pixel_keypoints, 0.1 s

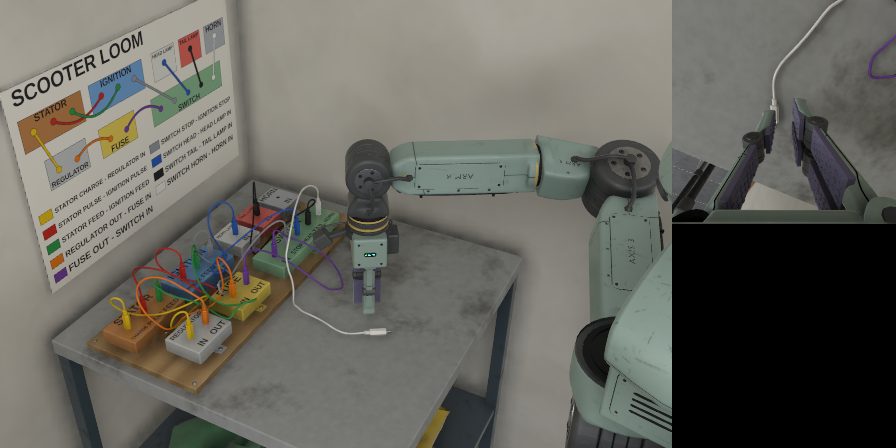R 52 122 1300, 2 82 57, -5 -56 82, 18. Base. Camera 892, -1 -83 -56

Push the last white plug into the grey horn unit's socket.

R530543503533641501531620501 B500500500
